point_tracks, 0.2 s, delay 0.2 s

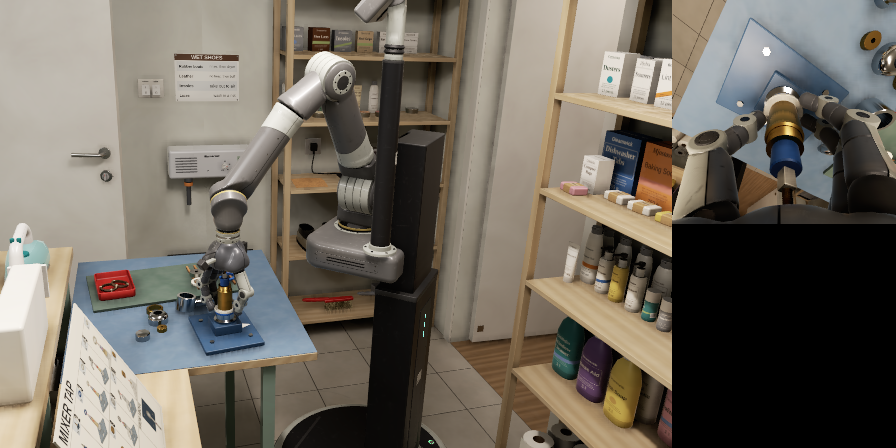R -281 203 1656, -7 93 35, -81 -25 53, 46, tips 0 -37 176, 30 28 178, 0 32 178, -30 106 172. Base. Camera 834, 5 -94 -33
0: (226.8, 258.9, 1.614)
1: (235.7, 305.5, 1.638)
2: (217.3, 297.4, 1.673)
3: (0.000, -0.037, 0.176)
4: (0.030, 0.028, 0.178)
5: (0.000, 0.032, 0.178)
6: (-0.030, 0.106, 0.172)
base: (0.000, 0.000, 0.000)

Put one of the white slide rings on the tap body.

0: (226.8, 258.9, 1.614)
1: (236.9, 306.0, 1.636)
2: (216.2, 296.8, 1.675)
3: (0.000, -0.041, 0.176)
4: (0.030, 0.033, 0.178)
5: (0.000, 0.038, 0.178)
6: (-0.030, 0.105, 0.173)
